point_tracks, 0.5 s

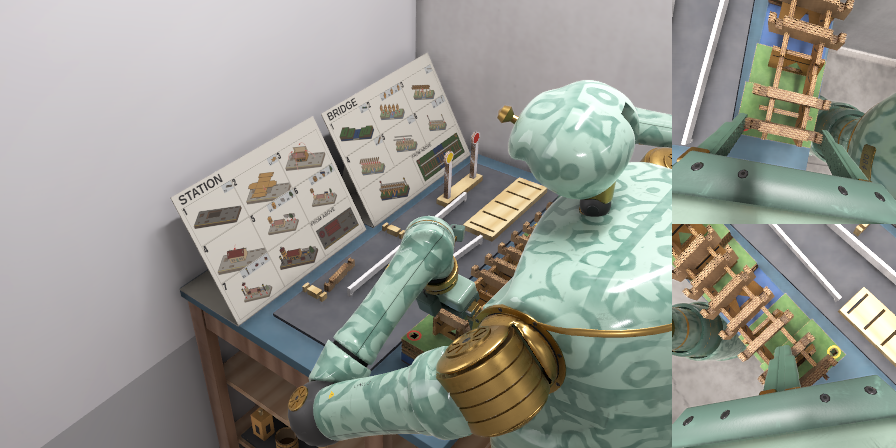R 429 -15 1490, -32 82 47, -29 -55 78, 0. L 195 158 1303, 28 60 75, 73 37 -57, 98. Base. Camera 1037, -5 -81 -59
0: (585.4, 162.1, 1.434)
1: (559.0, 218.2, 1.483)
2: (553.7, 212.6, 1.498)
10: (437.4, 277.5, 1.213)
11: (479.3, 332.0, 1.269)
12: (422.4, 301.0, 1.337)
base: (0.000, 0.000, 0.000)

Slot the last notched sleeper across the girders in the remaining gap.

0: (585.7, 159.7, 1.431)
1: (559.2, 216.1, 1.479)
2: (553.9, 210.4, 1.495)
10: (437.3, 278.0, 1.212)
11: (482.3, 334.1, 1.265)
12: (419.6, 300.0, 1.339)
